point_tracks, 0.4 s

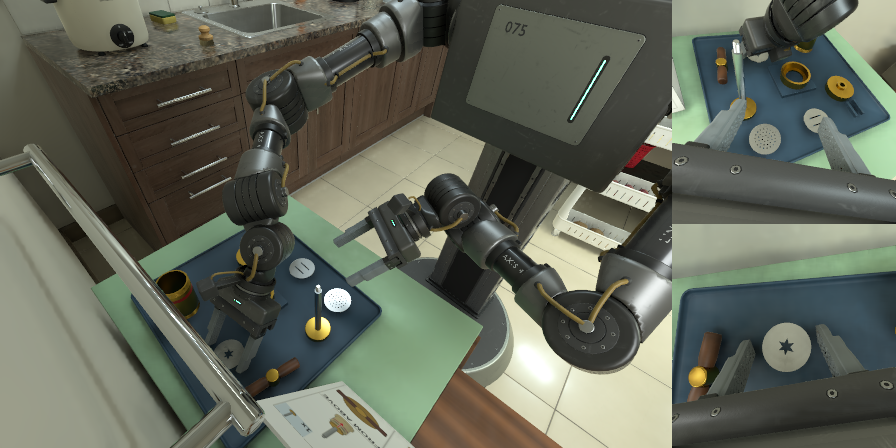R -190 222 574, -39 90 19, -82 -43 39, 70. L 21 65 599, -84 50 21, -24 -69 68, 82. Base. Camera 590, 4 -71 -70
0: (249.4, 290.5, 0.551)
1: (244.6, 365.0, 0.557)
2: (209.3, 335.3, 0.591)
10: (404.3, 225.6, 0.574)
11: (339.3, 238.2, 0.634)
12: (354.1, 280.8, 0.564)
base: (0.000, 0.000, 0.000)

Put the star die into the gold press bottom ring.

0: (249.5, 290.9, 0.553)
1: (239.5, 360.9, 0.562)
2: (214.2, 340.0, 0.587)
10: (404.5, 225.5, 0.574)
11: (339.5, 238.1, 0.634)
12: (354.4, 280.7, 0.564)
